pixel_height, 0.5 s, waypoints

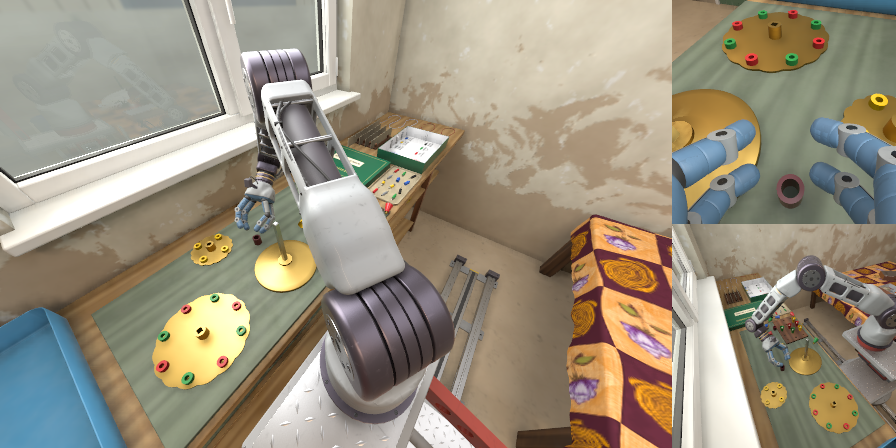R -273 523 508, -21 58 -79, -96 1 26, 39, tips 18 -28 147, 18 27 147, -18 27 147, -18 -27 147. Base. Head -53 45. Camera 623, 0 71 71, 100 0 0

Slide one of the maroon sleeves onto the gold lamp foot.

R251228088499504502501t500500500i500501500m500501500r500499500 B500500500
